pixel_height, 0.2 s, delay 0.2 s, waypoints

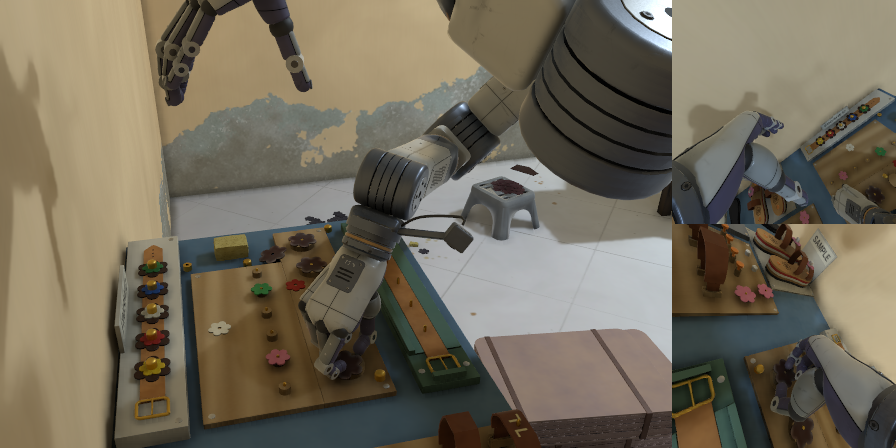R 7 540 634, -1 100 5, -60 3 -80, 13, tips 17 28 106, 18 66 106, 6 45 62, -10 43 56, -22 42 51. L -93 191 625, 0 100 0, 99 0 14, 96, tips 15 12 123, 21 -106 124, 4 -106 125, -13 -107 122, -28 -104 102. Base. Camera 546, -1 48 88, 100 1 0

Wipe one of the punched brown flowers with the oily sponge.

R348364004500500500495t500503499i500497500m500500502r500499502l500499502 L239082355 B499500500
